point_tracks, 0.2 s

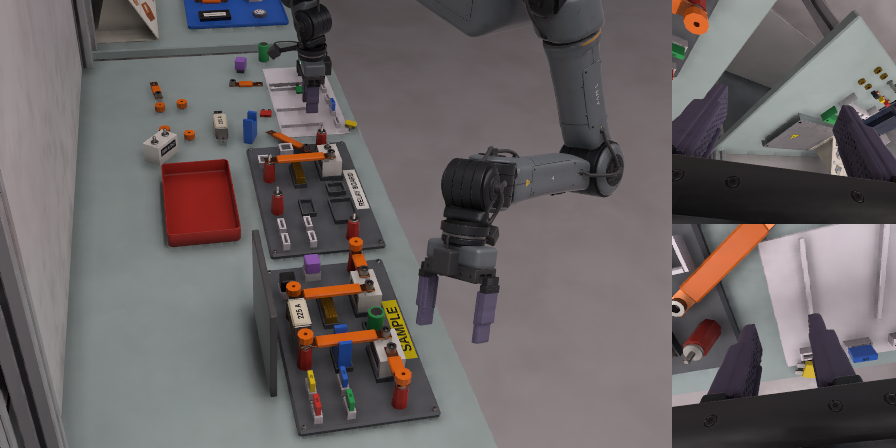R -62 -293 2013, -5 79 62, -19 -61 77, 43. L 170 148 1223, -11 99 12, 68 16 -71, 94. Base. Camera 1098, 5 -79 -61
0: (310.5, 56.3, 1.939)
1: (311.4, 108.1, 1.989)
2: (307.0, 95.1, 2.037)
10: (461.6, 243.6, 1.208)
11: (482.6, 334.2, 1.182)
12: (421.7, 314.7, 1.263)
base: (0.000, 0.000, 0.000)

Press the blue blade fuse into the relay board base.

0: (320.3, 51.3, 1.980)
1: (320.9, 102.1, 2.030)
2: (316.3, 89.6, 2.078)
10: (461.6, 243.6, 1.208)
11: (482.6, 334.2, 1.182)
12: (421.7, 314.8, 1.263)
